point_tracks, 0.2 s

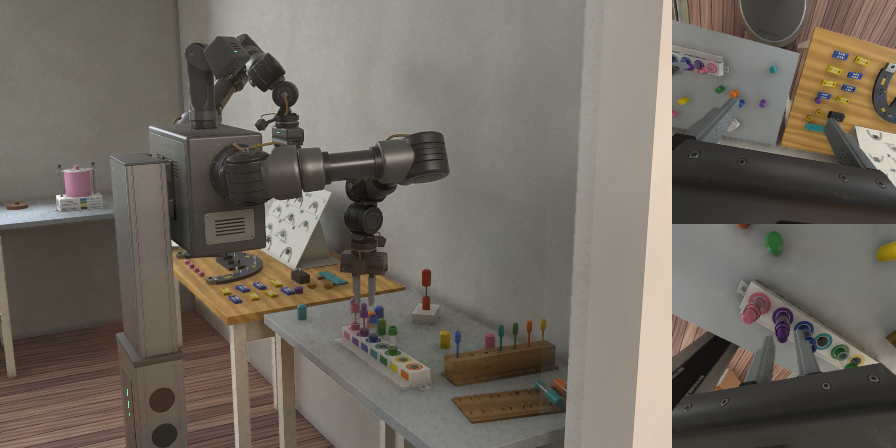R 71 189 1949, 2 98 22, 95 5 -31, 25. L -133 -148 2149, 2 98 21, -45 -18 88, 110. Base. Camera 734, -2 -98 -21
0: (362.9, 252.1, 1.922)
1: (354.8, 297.6, 1.956)
2: (372.1, 299.1, 1.942)
10: (285.7, 125.9, 2.123)
11: (278.1, 166.6, 2.206)
12: (296.5, 172.4, 2.092)
base: (0.000, 0.000, 0.000)

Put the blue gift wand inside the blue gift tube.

0: (372.0, 242.4, 1.894)
1: (363.7, 288.7, 1.928)
2: (381.3, 290.1, 1.914)
10: (285.5, 125.8, 2.123)
11: (277.9, 166.5, 2.205)
12: (296.3, 172.3, 2.091)
